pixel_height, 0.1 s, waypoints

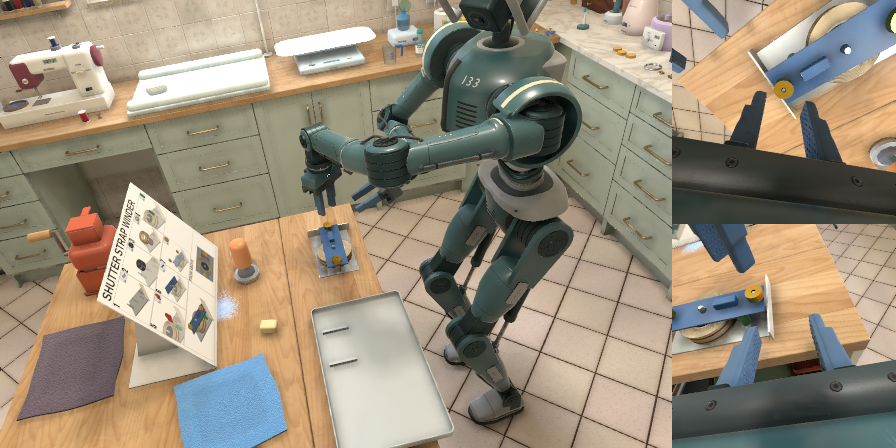R -40 811 1140, -88 45 -16, -18 0 98, 50. L -124 773 1081, 0 100 -1, -58 -1 -81, 36. Base. Camera 880, -8 61 79, 99 13 0

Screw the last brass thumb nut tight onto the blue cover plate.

R359187098501500500500 L333195144500477499524 B499500500
